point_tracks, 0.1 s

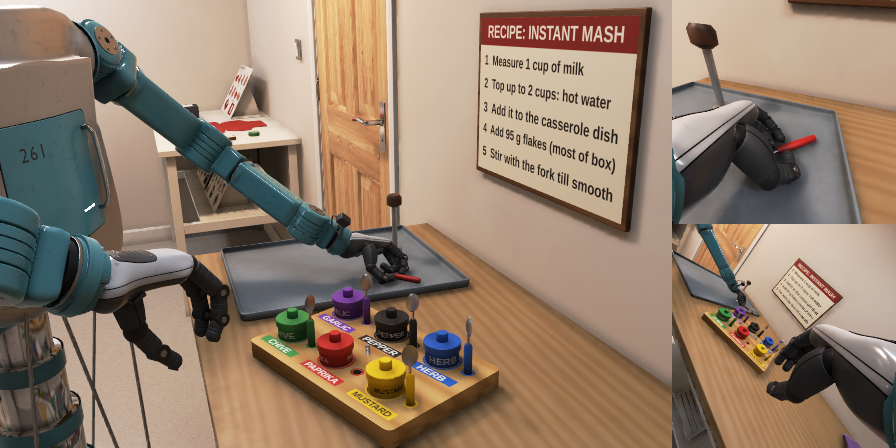R -144 115 634, 28 81 52, 63 -56 53, 28, tips 15 26 125, 24 68 125, 6 69 125. L 131 116 1340, 58 78 -23, -65 27 -71, 9, tips 18 -30 106, 18 -64 107, 6 -43 74. Base. Camera 530, -5 -95 -31
0: (133.2, 243.7, 0.572)
1: (169.0, 357.2, 0.622)
2: (205.8, 324.9, 0.647)
3: (0.015, 0.026, 0.125)
4: (0.024, 0.068, 0.125)
5: (0.006, 0.069, 0.125)
10: (364.4, 233.4, 1.368)
11: (394.7, 281.4, 1.330)
12: (402.7, 276.9, 1.350)
13: (0.018, -0.030, 0.106)
14: (0.018, -0.064, 0.107)
15: (0.006, -0.043, 0.074)
base: (0.000, 0.000, 0.000)

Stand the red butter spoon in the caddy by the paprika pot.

0: (134.0, 243.9, 0.572)
1: (169.6, 357.3, 0.622)
2: (206.4, 325.1, 0.647)
3: (0.015, 0.025, 0.125)
10: (364.5, 233.9, 1.368)
11: (395.0, 281.7, 1.331)
12: (402.4, 277.5, 1.350)
13: (0.018, -0.032, 0.106)
14: (0.018, -0.062, 0.107)
15: (0.006, -0.044, 0.074)
